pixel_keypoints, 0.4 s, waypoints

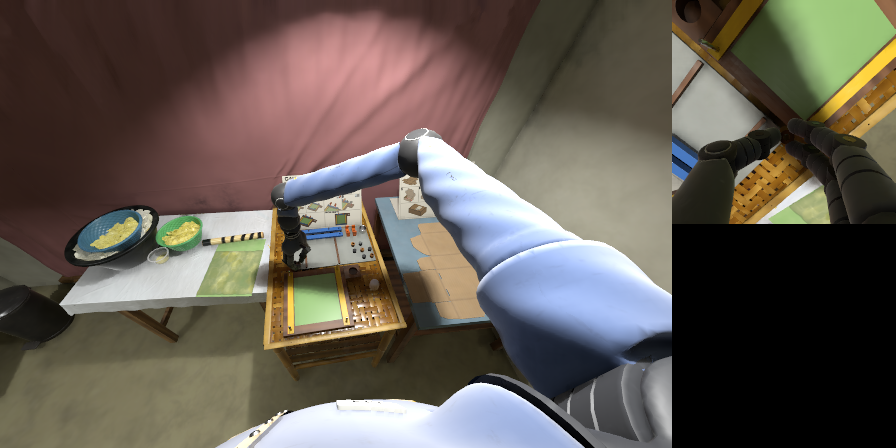R -164 165 986, 1 69 72, -66 55 -51, 6, tips 0 -15 176, 15 14 178, -15 13 178. Base. Camera 935, 0 -70 -72

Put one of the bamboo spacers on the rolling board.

R447537498453559495451562502t500505498i500494498m500496498 B500500500
